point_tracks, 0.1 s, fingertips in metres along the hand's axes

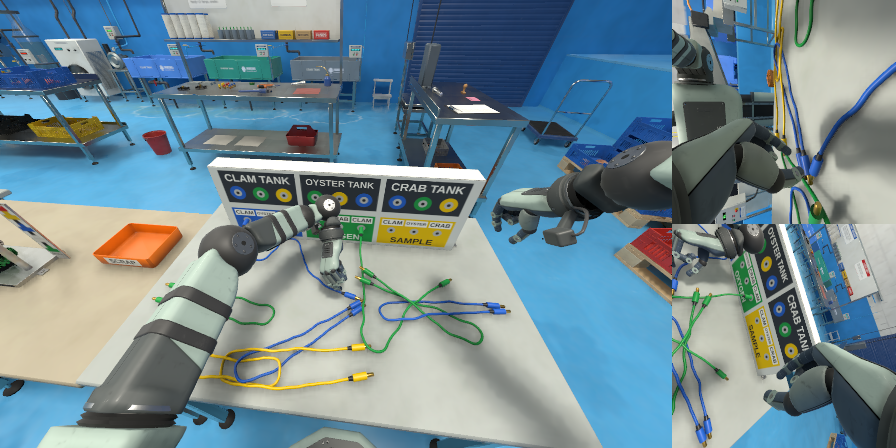R 321 16 423, 19 69 69, -32 -63 71, 10, tips 13 23 105, 13 56 105, 5 37 63, -8 34 55. L 15 155 597, 49 79 37, 40 -58 71, 11, tips 13 -23 104, 13 -56 105, 6 -36 62, -9 -34 55. Base. Head 7 41. Camera 1369, 0 -75 -66
0: (531.8, 178.8, 0.339)
1: (512.4, 236.9, 0.412)
2: (498.7, 226.5, 0.433)
3 thumb: (0.013, 0.023, 0.105)
4 index: (0.013, 0.056, 0.105)
5 middle: (0.005, 0.037, 0.063)
6 ring: (-0.008, 0.034, 0.055)
10: (317.1, 247.6, 0.552)
11: (342.7, 276.9, 0.608)
12: (338.3, 285.8, 0.586)
13 thumb: (0.013, -0.023, 0.104)
14 index: (0.013, -0.056, 0.105)
15 middle: (0.006, -0.036, 0.062)
16 ring: (-0.009, -0.034, 0.055)
base: (0.000, 0.000, 0.000)
head: (0.116, 0.723)

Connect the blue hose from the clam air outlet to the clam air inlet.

0: (531.6, 178.8, 0.340)
1: (512.2, 236.8, 0.412)
2: (498.7, 226.5, 0.433)
4 index: (0.013, 0.055, 0.106)
5 middle: (0.005, 0.036, 0.063)
6 ring: (-0.008, 0.034, 0.056)
10: (317.1, 248.0, 0.552)
11: (342.6, 277.2, 0.608)
12: (338.2, 286.1, 0.586)
15 middle: (0.006, -0.036, 0.063)
